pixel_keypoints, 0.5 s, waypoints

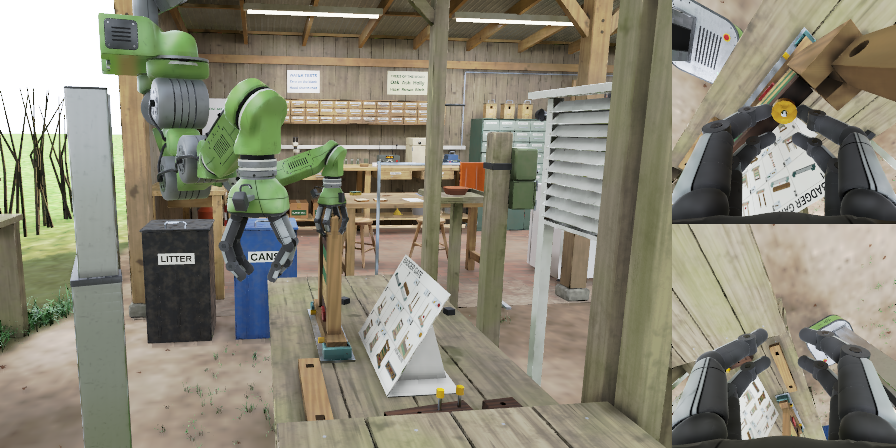R -122 73 864, 0 98 19, -99 -3 16, 34, tips 19 -25 147, 18 25 147, -18 24 146, -18 -25 147. L -14 28 1753, -1 98 18, 67 -12 73, 25, tips 18 20 146, 18 -20 146, -18 -17 146, -18 18 146. Base. Camera 1364, 1 -98 -18

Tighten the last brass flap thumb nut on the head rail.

R422456500441568499407565500i500500500m500500500r500501500 L491457497494512487487512506t500488496i500518493m500516494r500483494 B500500500
